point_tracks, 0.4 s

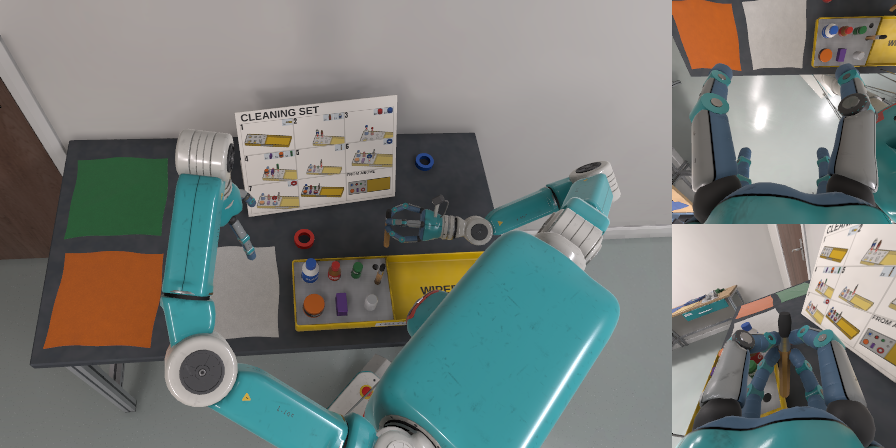R 134 -5 1398, -99 -10 6, 6 2 100, 16, tips 0 -13 122, 15 0 122, 0 16 122, -14 0 122. L -198 7 970, -8 48 87, 66 -63 41, 126, tips 0 73 123, 73 0 123, 0 -73 123, -73 0 123. Base. Camera 2167, 8 -48 -87
0: (437.7, 225.6, 1.391)
1: (389.4, 220.6, 1.380)
2: (388.9, 220.9, 1.416)
3: (0.000, -0.013, 0.122)
4: (0.015, 0.000, 0.122)
5: (0.000, 0.016, 0.122)
6: (-0.014, 0.000, 0.122)
10: (212.1, 190.0, 0.866)
11: (250.4, 201.0, 1.000)
12: (187.6, 255.1, 0.940)
13: (0.000, 0.073, 0.123)
14: (0.073, 0.000, 0.123)
15: (0.000, -0.073, 0.123)
16: (-0.073, 0.000, 0.123)
base: (0.000, 0.000, 0.000)

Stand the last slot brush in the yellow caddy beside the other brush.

0: (432.6, 234.5, 1.387)
1: (385.2, 237.0, 1.366)
2: (383.7, 235.4, 1.387)
3: (0.000, 0.001, 0.114)
4: (-0.004, 0.000, 0.110)
5: (0.000, -0.006, 0.109)
6: (0.006, 0.000, 0.110)
